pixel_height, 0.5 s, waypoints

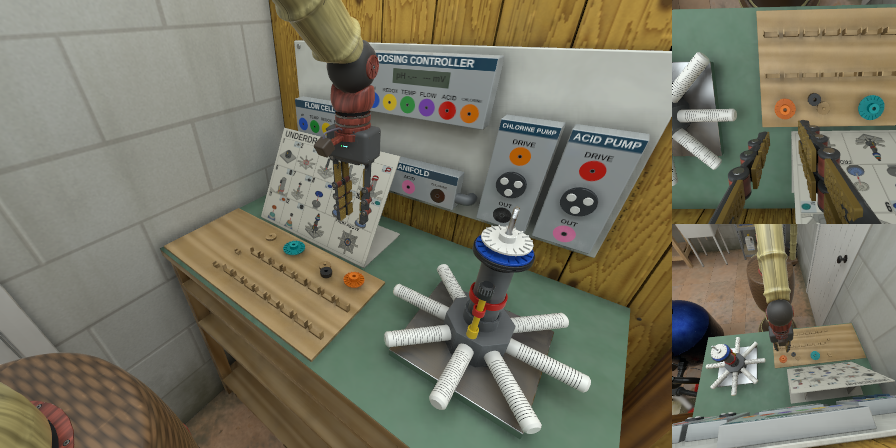R 26 353 571, 1 100 0, -79 1 61, 36. Base. Camera 571, -2 56 83, 100 3 0

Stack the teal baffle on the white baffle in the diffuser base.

R301227108502471500500 B500500500
